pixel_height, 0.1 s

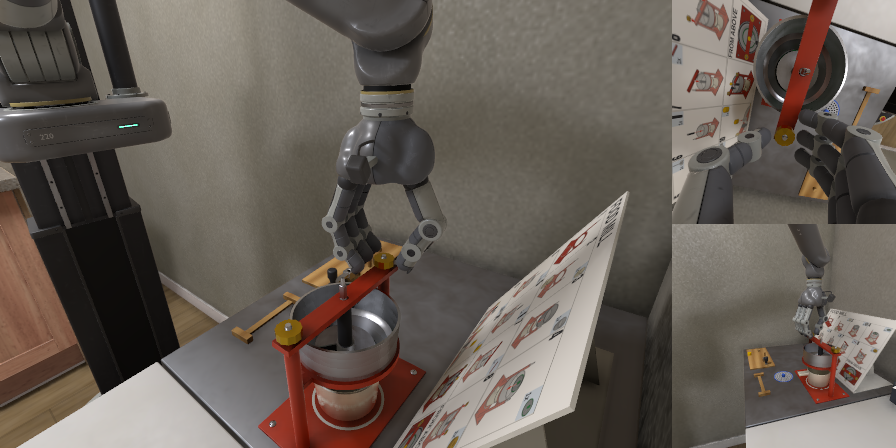R 55 232 423, 0 100 0, -89 0 46, 34, tips 0 -30 176, 30 27 178, 0 27 178, -30 27 178. Base. Camera 426, -2 41 91, 100 5 0

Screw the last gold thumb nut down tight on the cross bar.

R384250195500500500491t500505500i500496500m500495500r500495500 B500500500
